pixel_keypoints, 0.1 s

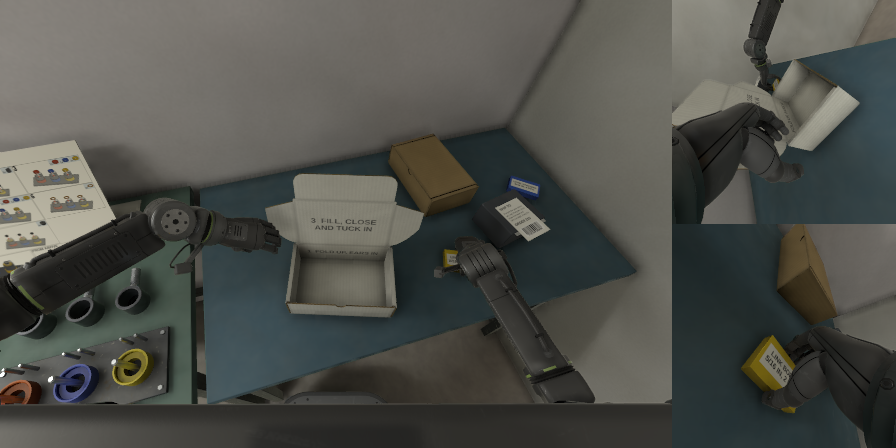R 324 95 768, 25 55 80, 11 -84 54, 51, tips 13 7 105, 17 71 105, 3 71 105, -10 71 102, -23 68 92. L -164 55 651, 11 31 95, -99 3 11, 44, tips 13 -11 104, 18 -67 105, 3 -67 105, -10 -68 102, -23 -69 92. Base. Head 0 56. Camera 704, 0 -56 -83

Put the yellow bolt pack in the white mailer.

R628518498625569504622538493t500515499i500491499m500494500r500498500l500498500 L402513501410536501441535500t501500500m500500500r500500500l500500500 B500500500
